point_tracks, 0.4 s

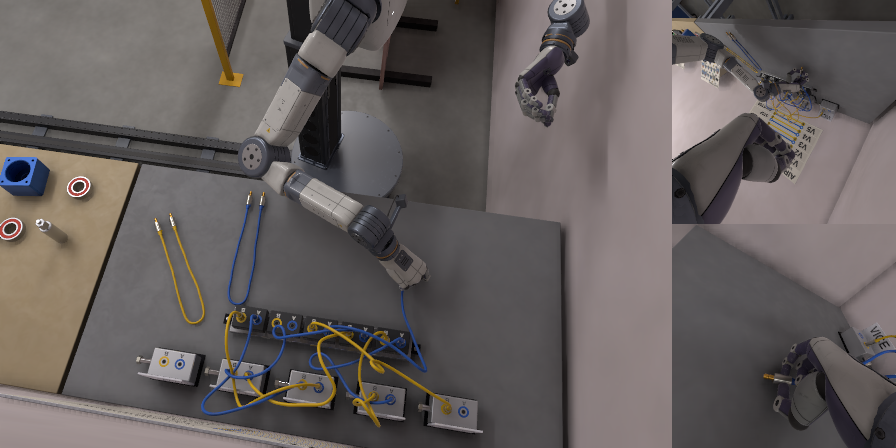R 174 123 1219, 6 38 92, 81 52 -26, 0, tips 17 35 105, 21 57 108, 7 43 64, -10 41 57, -21 41 52. L 425 -213 1008, 14 90 -41, 85 -33 -42, 0, tips 14 -47 122, 22 -51 126, 4 -49 125, -13 -51 122, -28 -53 109. Base. Camera 1184, -1 -38 -92
0: (411.0, 258.2, 1.108)
1: (403.4, 271.4, 1.221)
2: (410.5, 275.9, 1.216)
3: (0.017, 0.035, 0.105)
4: (0.021, 0.057, 0.108)
5: (0.007, 0.043, 0.064)
6: (-0.010, 0.041, 0.057)
7: (-0.021, 0.041, 0.052)
10: (528.9, 70.7, 1.057)
11: (552.1, 114.9, 1.003)
12: (541.9, 119.1, 1.012)
13: (0.014, -0.047, 0.122)
14: (0.022, -0.051, 0.126)
15: (0.004, -0.049, 0.125)
16: (-0.013, -0.051, 0.122)
17: (-0.028, -0.053, 0.109)
base: (0.000, 0.000, 0.000)

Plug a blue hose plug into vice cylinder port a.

0: (411.5, 257.0, 1.100)
1: (403.8, 270.4, 1.214)
2: (410.9, 274.9, 1.208)
3: (0.019, 0.047, 0.099)
4: (0.021, 0.043, 0.099)
5: (0.007, 0.045, 0.062)
6: (-0.010, 0.042, 0.056)
7: (-0.021, 0.042, 0.051)
10: (528.9, 70.7, 1.057)
11: (552.2, 114.9, 1.003)
12: (541.7, 119.1, 1.012)
13: (0.019, -0.068, 0.111)
14: (0.019, -0.035, 0.119)
15: (0.005, -0.044, 0.122)
16: (-0.013, -0.052, 0.122)
17: (-0.027, -0.053, 0.109)
